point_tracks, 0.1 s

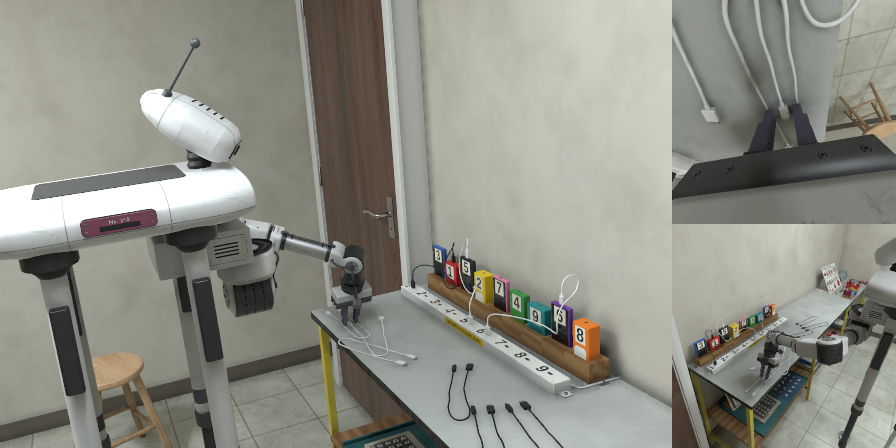R 42 286 2049, -3 83 55, -92 19 -33, 25. Base. Camera 822, -10 -96 -26
0: (350.9, 287.2, 1.982)
1: (356.0, 316.7, 2.056)
2: (342.1, 320.2, 2.041)
base: (0.000, 0.000, 0.000)

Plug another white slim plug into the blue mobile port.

0: (350.9, 286.7, 1.981)
1: (356.0, 316.2, 2.055)
2: (342.2, 319.7, 2.040)
